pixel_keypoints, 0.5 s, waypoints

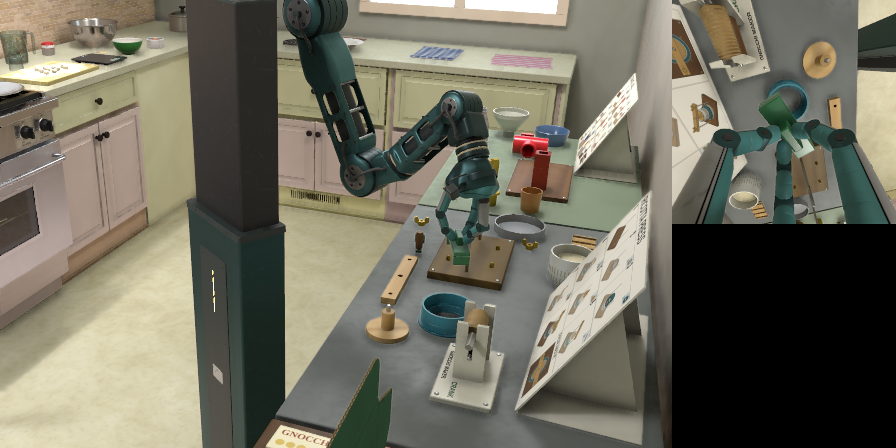R 245 21 1437, -8 90 44, -45 -42 79, 12, tips 0 -13 149, 16 9 151, -10 6 149. Base. Camera 1658, 2 -92 -40

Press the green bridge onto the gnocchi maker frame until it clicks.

R657481393648577399644570395t500517490i472484480m522488483
